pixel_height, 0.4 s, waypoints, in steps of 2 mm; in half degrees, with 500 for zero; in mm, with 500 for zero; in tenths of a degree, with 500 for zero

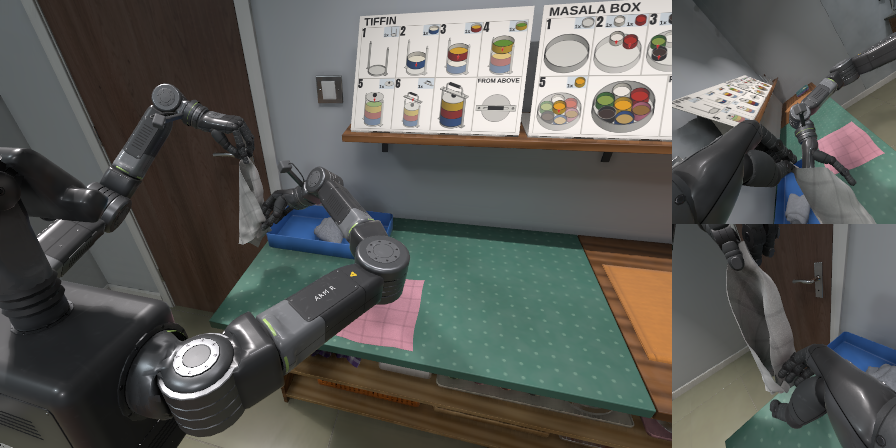R -234 513 809, -70 66 -28, -33 5 94, 34, tips 15 23 124, 21 71 125, 4 72 126, -12 72 121, -28 74 109. L -256 341 846, 38 92 -7, -90 39 18, 0, tips 17 -46 123, 26 -50 126, 4 -44 124, -12 -47 122, -27 -49 109. Base. Camera 1509, -4 55 83, 100 7 0

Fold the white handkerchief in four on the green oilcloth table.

R262220498t500500500i500500500m500500500r500500500l500500500 L244157584t501481491i493515493m501503498r500500500l500500500 B500500500
